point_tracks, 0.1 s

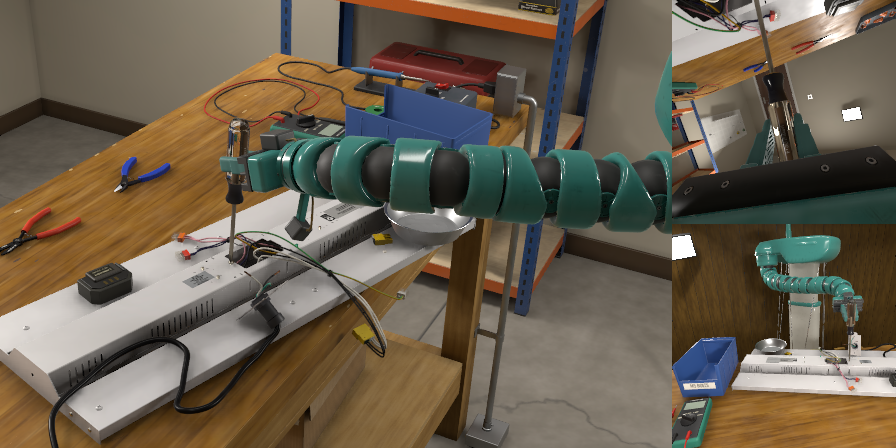R -138 -88 1344, -69 -10 72, -71 28 -64, 25. Camera 808, 3 -87 -49
0: (292.9, 164.6, 1.257)
1: (249.4, 156.4, 1.358)
2: (224.3, 164.2, 1.329)

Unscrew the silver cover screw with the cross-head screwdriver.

0: (294.0, 162.5, 1.267)
1: (239.4, 160.7, 1.356)
2: (229.0, 164.9, 1.342)
